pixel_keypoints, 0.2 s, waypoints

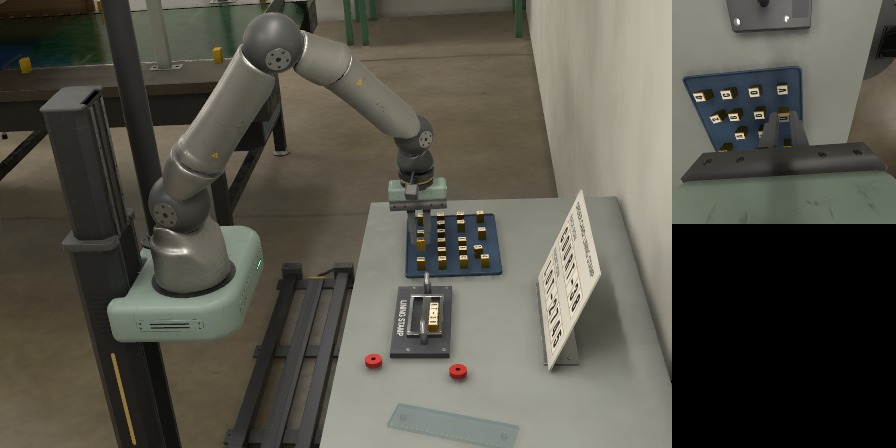R 170 27 1912, 10 88 46, -99 5 12, 15. Base. Camera 977, -9 -88 -46

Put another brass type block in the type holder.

R583436454592520456581520455 B500500500
